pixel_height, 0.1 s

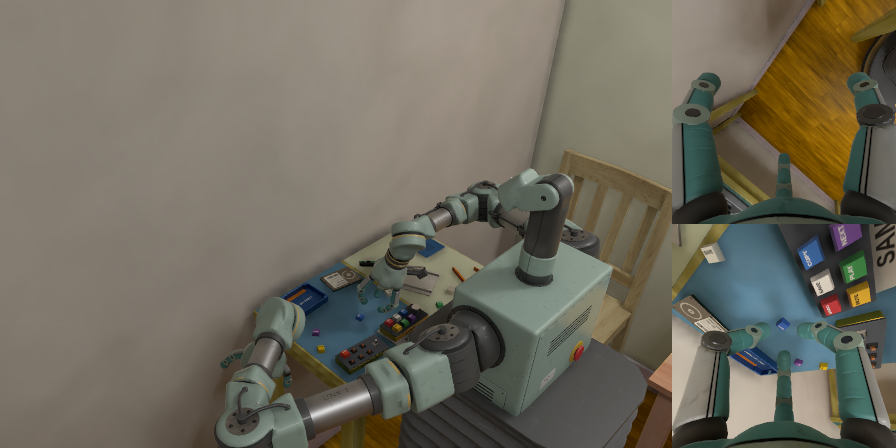R 126 1139 1335, -28 95 13, -32 4 -95, 36, tips 0 -26 147, 22 13 146, -22 13 146. L -156 1106 999, -29 95 13, 88 21 42, 142, tips 0 82 147, 71 -41 147, -71 -41 147. Base. Camera 1211, 1 56 83, 100 -2 0

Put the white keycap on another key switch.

R383285063495508485500t500500500i500500500m500500500 L251388105500500500500 B500500500
